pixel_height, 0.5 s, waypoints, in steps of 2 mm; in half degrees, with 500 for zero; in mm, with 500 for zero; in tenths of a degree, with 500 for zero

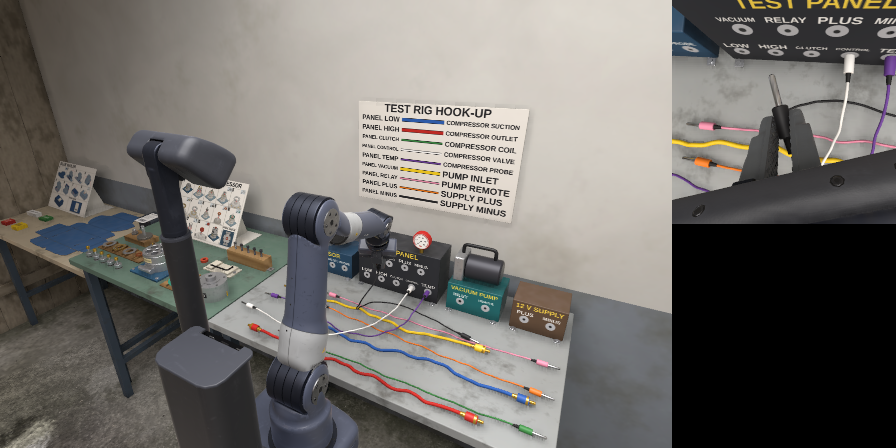R 119 652 1131, 9 86 49, 98 0 -19, 13. Base. Camera 1643, -1 41 91, 100 3 0

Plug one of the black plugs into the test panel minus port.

R410276475500536500487
